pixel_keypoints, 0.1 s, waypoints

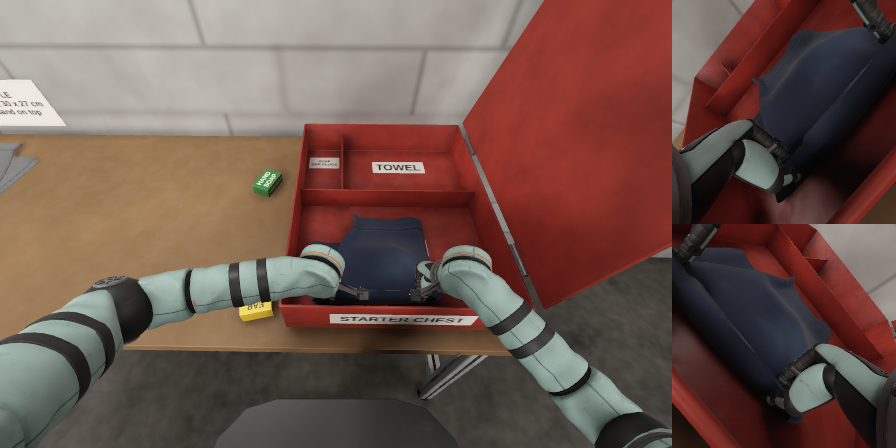R 193 155 682, 0 77 64, -8 -63 77, 3, tips 14 26 105, 18 42 105, 3 42 105. L -7 153 683, 0 77 64, -9 63 -77, 2, tips 13 -26 105, 18 -40 105, 3 -41 106. Base. Head 0 49. Camera 1466, 0 -63 -78

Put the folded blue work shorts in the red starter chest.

R594545501585606503582598496t505541476i496472482m501487492 L495545499495605501496598494t506459477i495527482m503516490 B500499500 E501500
